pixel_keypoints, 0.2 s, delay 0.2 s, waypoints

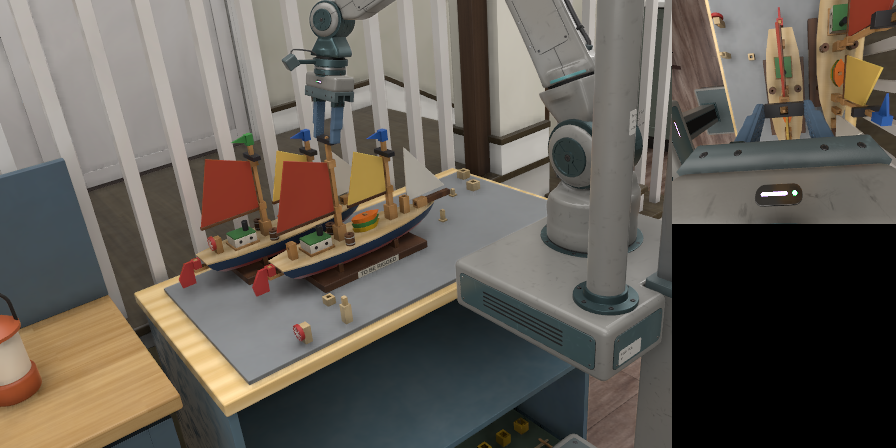R -19 -182 1312, -5 95 32, -55 -30 78, 51. Base. Camera 703, -13 -90 -42

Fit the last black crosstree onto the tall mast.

R495298511499391514484382507 B500500500
